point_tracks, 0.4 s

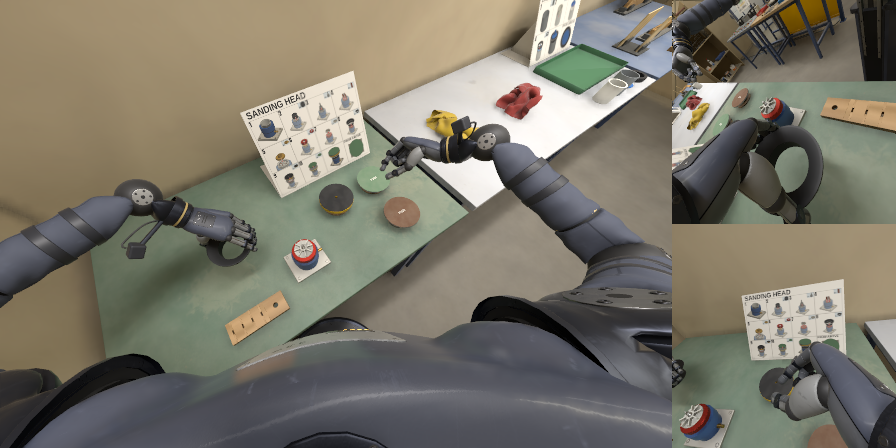R 135 -140 589, -67 58 45, -39 -80 45, 5, tips 16 33 125, 16 62 125, 7 44 75, -10 40 66, -21 39 60. L -284 60 602, -1 49 87, -100 -3 1, 96, tips 15 16 121, 21 -112 120, 3 -103 125, -13 -104 122, -28 -102 104. Base. Camera 689, 0 -49 -87
0: (425.4, 135.0, 0.535)
1: (388.7, 173.1, 0.584)
2: (384.0, 166.5, 0.595)
3: (0.016, 0.033, 0.125)
4: (0.016, 0.062, 0.125)
5: (0.007, 0.044, 0.075)
6: (-0.010, 0.040, 0.066)
7: (-0.021, 0.039, 0.060)
10: (207.9, 223.7, 0.498)
11: (208.1, 244.6, 0.603)
12: (251.1, 246.0, 0.602)
13: (0.015, 0.016, 0.121)
14: (0.021, -0.112, 0.120)
15: (0.003, -0.103, 0.125)
16: (-0.013, -0.104, 0.122)
17: (-0.028, -0.102, 0.104)
base: (0.000, 0.000, 0.000)

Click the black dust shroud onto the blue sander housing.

0: (425.4, 135.0, 0.535)
1: (388.8, 173.2, 0.584)
2: (384.0, 166.5, 0.595)
3: (0.016, 0.032, 0.125)
4: (0.016, 0.062, 0.126)
6: (-0.010, 0.041, 0.065)
10: (248.8, 218.0, 0.483)
11: (242.5, 240.5, 0.588)
12: (285.4, 241.8, 0.587)
13: (0.011, -0.003, 0.124)
14: (0.020, -0.096, 0.126)
15: (0.005, -0.091, 0.126)
16: (-0.012, -0.098, 0.123)
